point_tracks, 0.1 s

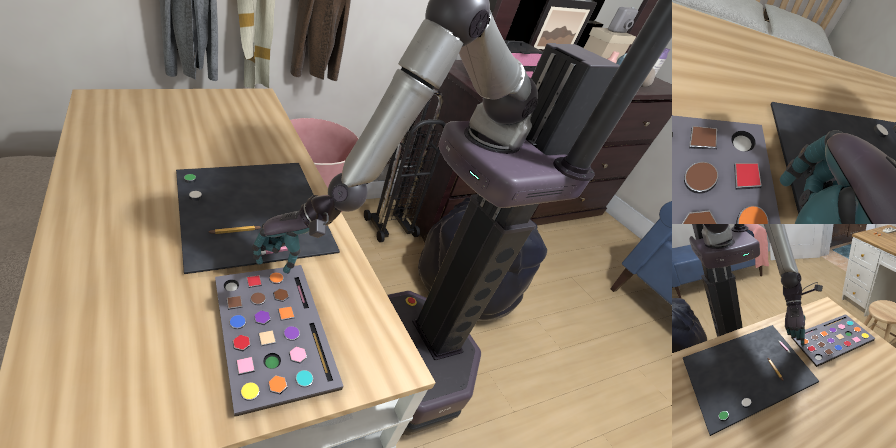R -136 85 878, -23 84 50, -95 -29 6, 30, tips 15 16 125, 15 77 126, 7 43 71, -9 41 61, -21 39 55. Base. Camera 1591, 14 -75 -64
0: (281.2, 215.2, 0.818)
1: (283.1, 265.6, 0.876)
2: (261.4, 258.7, 0.879)
3: (0.015, 0.016, 0.125)
4: (0.015, 0.077, 0.126)
5: (0.007, 0.043, 0.071)
6: (-0.009, 0.041, 0.061)
7: (-0.021, 0.039, 0.055)
base: (0.000, 0.000, 0.000)

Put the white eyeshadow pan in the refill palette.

0: (263.7, 197.6, 0.836)
1: (268.0, 247.4, 0.897)
2: (246.4, 241.0, 0.900)
3: (0.015, 0.015, 0.125)
4: (0.015, 0.078, 0.125)
5: (0.007, 0.043, 0.073)
6: (-0.009, 0.041, 0.063)
7: (-0.021, 0.039, 0.057)
